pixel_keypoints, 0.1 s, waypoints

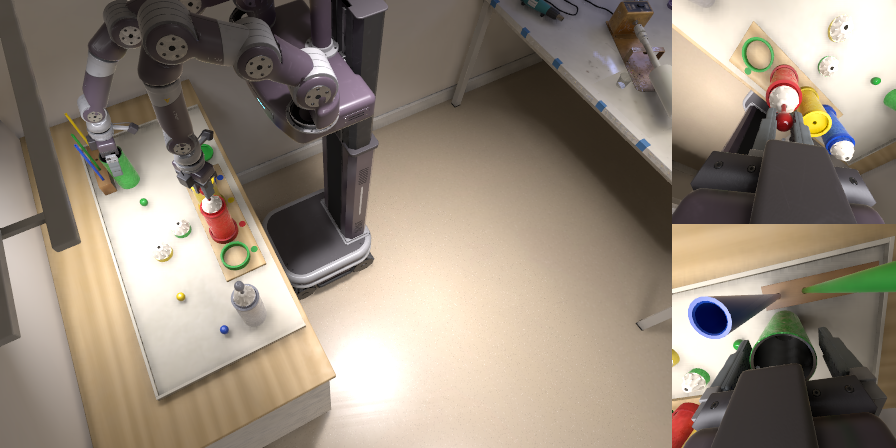R -707 -202 1437, -15 53 84, -45 -79 42, 94. L -354 -91 1217, -1 47 88, -86 -45 24, 23. Base. Camera 2101, 0 -47 -88

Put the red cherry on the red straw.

R268365500283424500274385500 L358407504364445501374453503 B500500500
